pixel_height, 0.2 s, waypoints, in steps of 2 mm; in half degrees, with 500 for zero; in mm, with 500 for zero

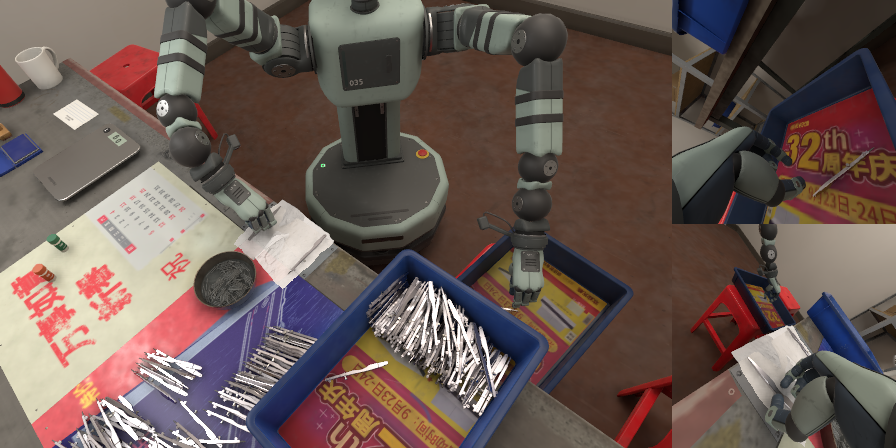R -228 643 495, 1 100 0, 81 0 -59, 4, tips 14 28 91, 15 51 91, 6 37 62, -9 34 55. L 276 813 386, -2 99 -16, 12 16 98, 10, tips 13 -23 104, 13 -54 105, 6 -37 62, -8 -34 56. Camera 1348, -9 80 60, 99 12 0

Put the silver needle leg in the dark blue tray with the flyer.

R260223353t500500500i500500500m500500500r500500500 L517290283500500500499t499498500i500500500m500500500r500500500
